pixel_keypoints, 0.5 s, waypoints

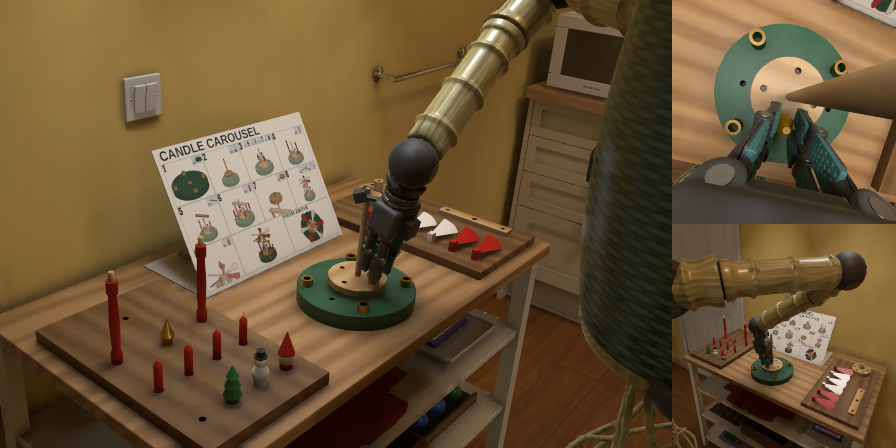R 76 74 1433, -25 78 58, 63 -32 70, 19. Base. Camera 752, 6 -91 -41

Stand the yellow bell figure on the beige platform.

R558496503536570509542564500 B500500500
